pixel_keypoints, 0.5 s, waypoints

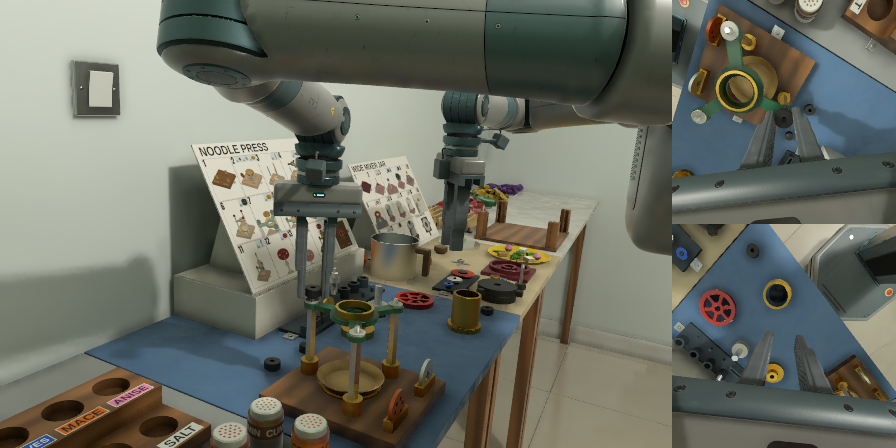R 224 34 1070, -5 97 22, 18 23 -96, 32. L -36 100 859, -5 97 22, -99 -3 -13, 25. Base. Camera 449, 5 -97 -22

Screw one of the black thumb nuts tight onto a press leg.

R620433500 L479486500470598505482599498 B500500500
